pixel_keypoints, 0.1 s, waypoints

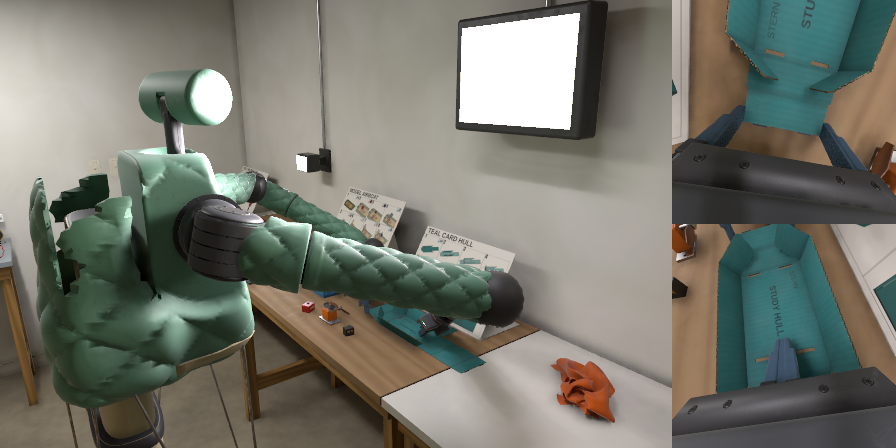R 284 355 1699, -32 56 76, 85 -18 49, 0. L 159 299 1889, 13 98 12, -85 17 -49, 103. Base. Camera 832, -4 -96 -27

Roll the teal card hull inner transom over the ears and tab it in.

R602639501583664501587661501 L545573481530625491560612494 B500500501
